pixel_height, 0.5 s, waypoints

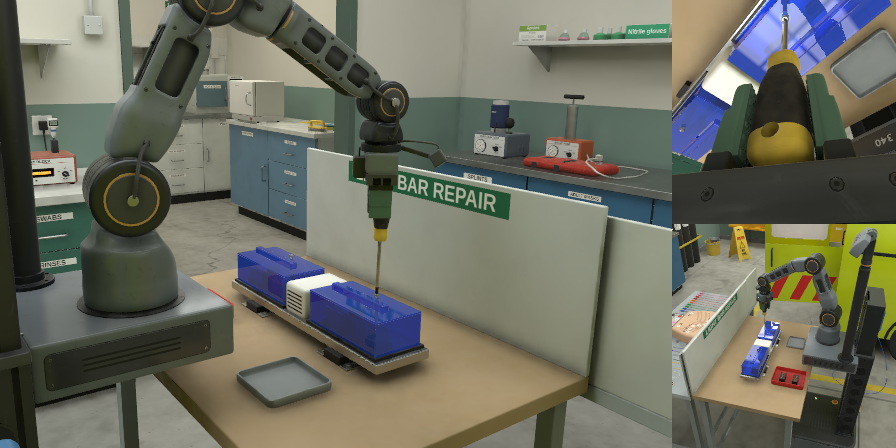R 80 245 1137, 0 100 0, 1 0 -100, 33. Base. Camera 513, 0 23 97, 100 -2 0

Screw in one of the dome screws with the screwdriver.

R379209266501635500484 B501500499
